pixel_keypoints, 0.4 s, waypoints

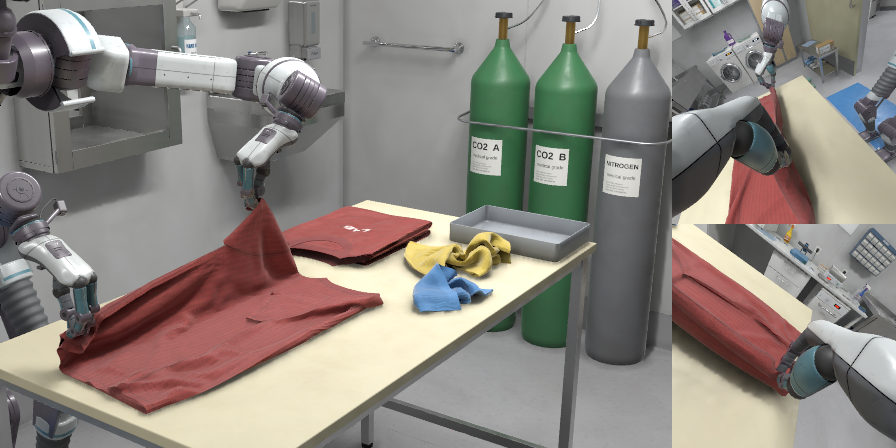R -473 183 1734, 0 96 29, 81 17 -57, 0, tips 22 54 151, 30 72 154, 5 68 153. L -183 -53 2066, -12 92 38, 57 -25 78, 0, tips 20 -49 153, 26 -61 154, 5 -62 155. Base. Camera 764, 0 -96 -29

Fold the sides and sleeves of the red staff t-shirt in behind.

R240558495t502517492i499483493m501494497 L438389487435466489428470487t505473489i503517493m502510495 B500500500
